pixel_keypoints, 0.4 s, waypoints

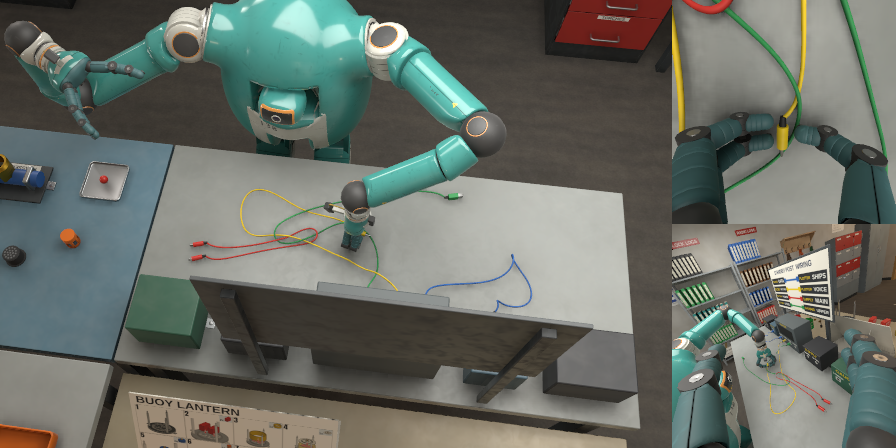R -441 -242 1268, 82 57 -12, -58 80 -14, 126, tips 0 -75 146, 12 74 147, -12 74 147. L 56 20 1626, 4 34 94, 37 -88 30, 20, tips 0 19 129, 12 -18 130, -12 -17 130. Base. Camera 1469, -1 -44 -90

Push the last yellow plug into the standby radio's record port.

R232269500 L521486500523503500519519501t500495500i500505500m500505500 B500500500
